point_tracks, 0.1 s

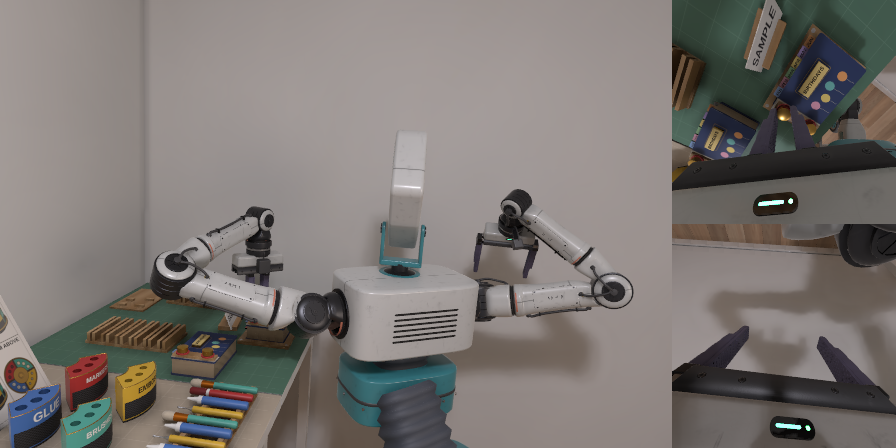R 484 135 1448, 7 72 69, -97 -11 21, 128. L -216 241 1327, -6 98 17, 84 -4 55, 24. Base. Camera 561, 6 -98 -17
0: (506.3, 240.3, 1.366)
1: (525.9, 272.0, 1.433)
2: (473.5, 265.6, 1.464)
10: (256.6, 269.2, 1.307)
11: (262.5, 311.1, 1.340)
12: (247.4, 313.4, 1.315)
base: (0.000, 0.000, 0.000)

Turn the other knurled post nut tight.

10: (256.7, 269.2, 1.307)
11: (265.1, 312.5, 1.330)
12: (244.8, 311.9, 1.324)
